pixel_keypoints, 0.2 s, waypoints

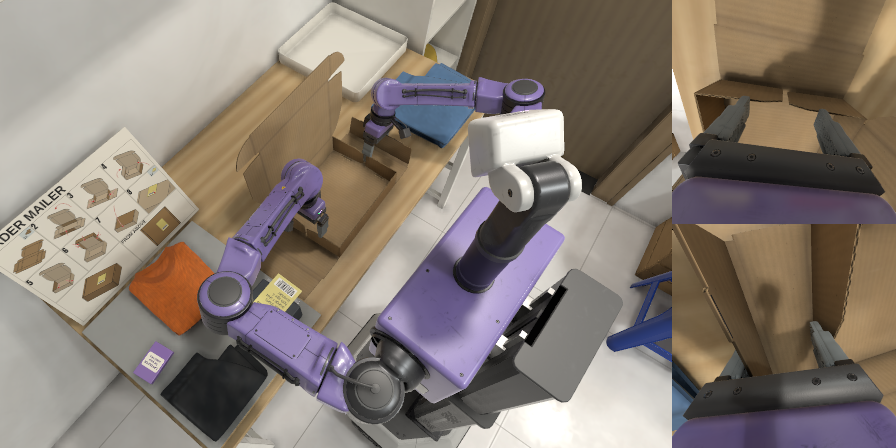R 114 -222 1333, -12 61 79, -57 61 -55, 70. L -76 -6 1162, 0 46 89, -81 -52 27, 91. Base. Camera 1867, -1 -46 -89

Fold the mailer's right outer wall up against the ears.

R543335481541376482524397469 L467466511453482512488516509 B500500501
